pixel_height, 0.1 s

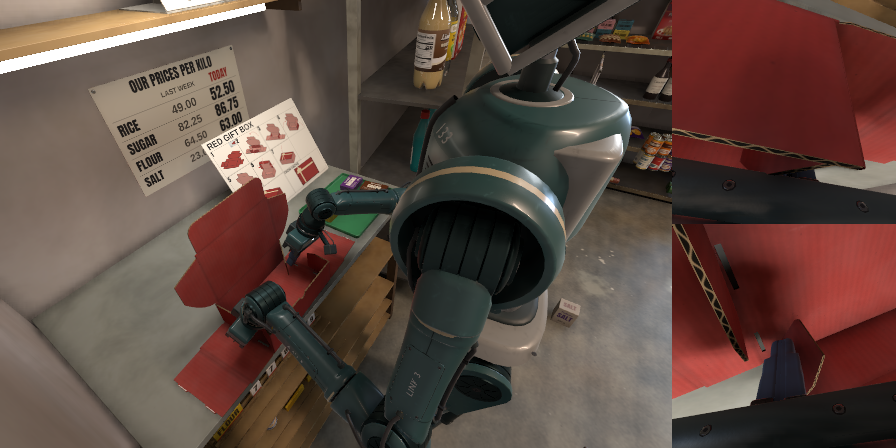R -154 657 605, -46 89 -3, -46 -27 -85, 0. L -249 677 408, -45 86 25, -48 0 -88, 2. Base. Camera 698, -3 66 75, 100 5 0

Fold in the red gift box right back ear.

R277263041508505493501 L244331012501501502498 B500500500
